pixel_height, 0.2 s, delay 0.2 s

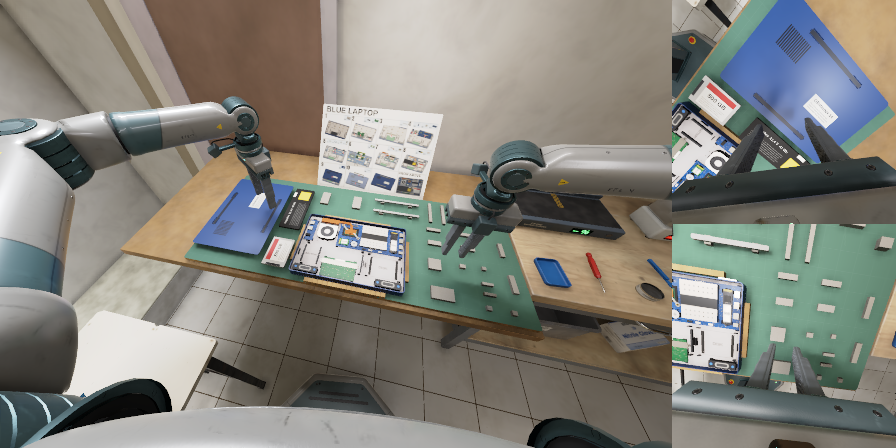R 307 488 328, -1 100 1, 98 1 -22, 31. L -229 495 540, 0 100 0, -64 0 76, 76. Base. Camera 600, 0 76 65, 100 0 0

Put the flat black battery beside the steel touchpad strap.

R487262118499500500500 L279194099500458500500 B500500500
